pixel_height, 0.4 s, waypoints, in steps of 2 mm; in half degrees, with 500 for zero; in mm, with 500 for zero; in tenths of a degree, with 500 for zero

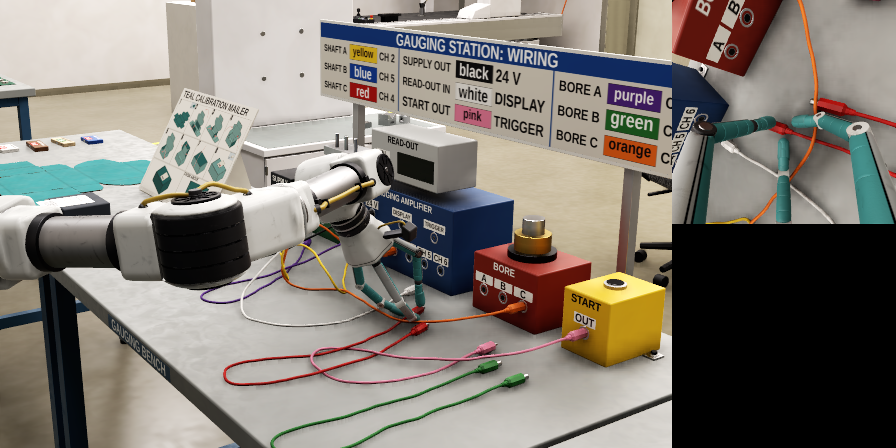R 120 581 1472, 47 82 33, -67 57 -47, 24, tips 0 -18 199, 16 8 199, -16 9 199. Base. Camera 1447, 0 28 96, 100 1 0

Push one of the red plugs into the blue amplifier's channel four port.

R414309431500500500502t500500500i501502501m500501500 B500500500
